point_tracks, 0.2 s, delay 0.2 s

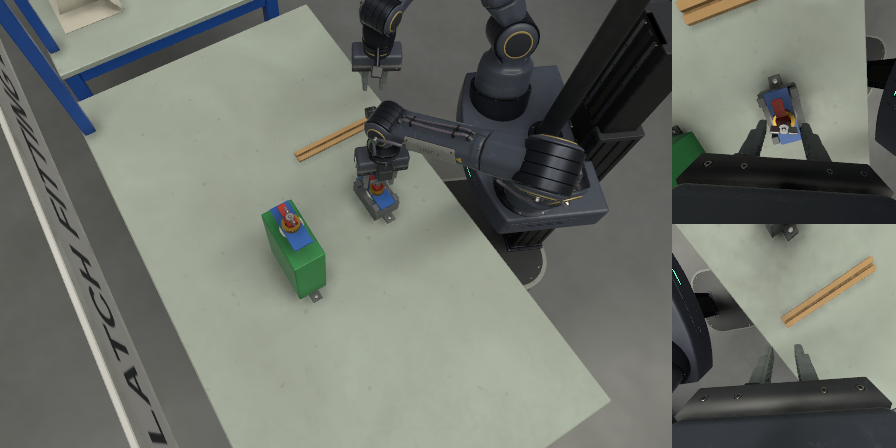R 90 -337 1275, -1 41 91, -100 2 -1, 29. L 97 -100 1215, 0 41 91, 99 -15 7, 49. Base. Camera 1158, 1 -41 -91
0: (376.2, 48.1, 1.165)
1: (382.5, 83.4, 1.275)
2: (362.2, 83.7, 1.274)
10: (381.3, 151.7, 1.105)
11: (391.6, 177.4, 1.217)
12: (362.3, 181.6, 1.212)
base: (0.000, 0.000, 0.000)

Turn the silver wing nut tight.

0: (376.2, 48.0, 1.165)
1: (382.5, 83.3, 1.275)
2: (362.2, 83.6, 1.274)
10: (381.3, 151.6, 1.106)
11: (382.5, 167.8, 1.228)
12: (370.8, 191.5, 1.202)
